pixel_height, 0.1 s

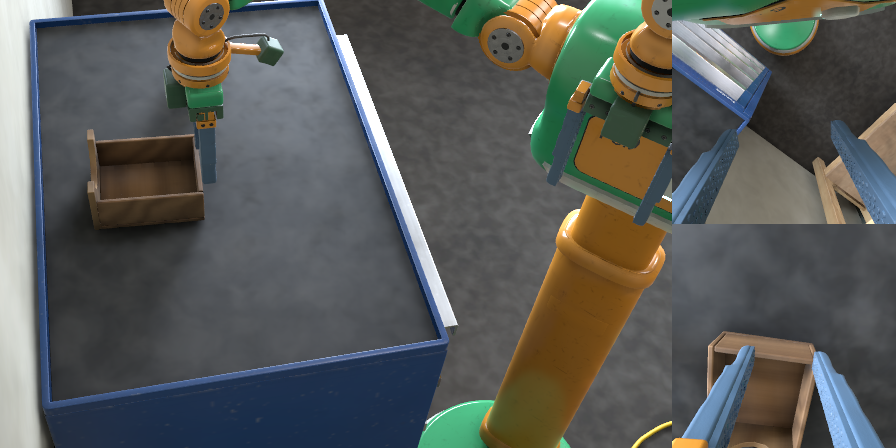R -101 814 801, 1 100 0, 23 0 -97, 50. L 308 635 606, 0 100 0, 85 0 -52, 80. Camera 892, 6 76 65, 100 -8 0

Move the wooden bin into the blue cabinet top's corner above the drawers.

R194154088500502504500 L598190258500500500500
